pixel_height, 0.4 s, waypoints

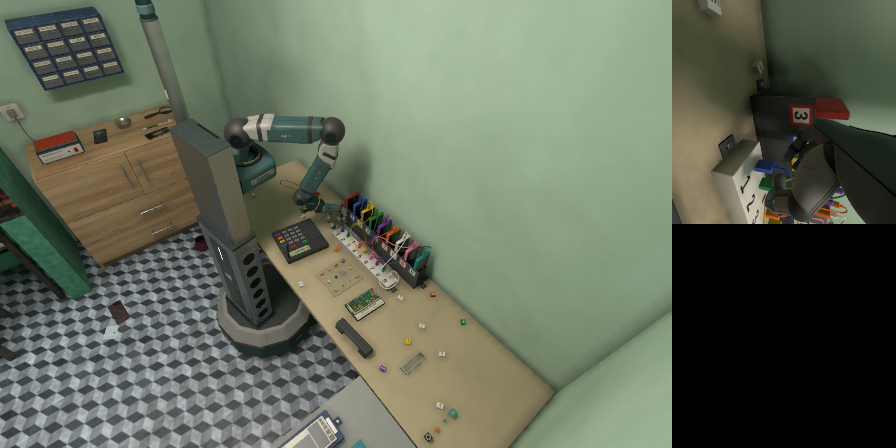R 46 1179 1102, 48 70 -53, 77 -6 63, 11, tips 18 28 106, 17 65 108, 6 43 75. Base. Camera 1249, 1 73 69, 100 -1 0

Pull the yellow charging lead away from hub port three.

R337224085500502500495t500503500i500497500m500500500 B500500500
